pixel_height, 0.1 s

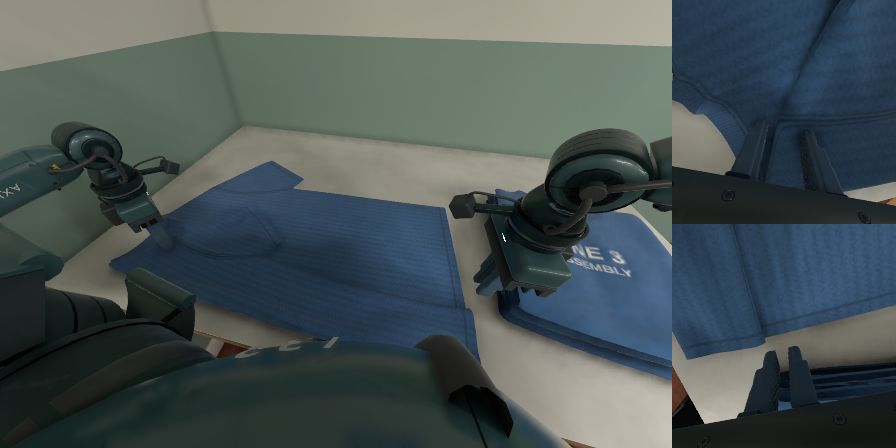R 237 323 181, 0 100 1, 23 -1 97, 11. L -371 370 315, 2 100 -3, 69 -4 -72, 33. Base. Head 24 46. Camera 388, 0 72 70, 100 0 0

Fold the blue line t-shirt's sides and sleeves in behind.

L164237018500500500497 B500500500
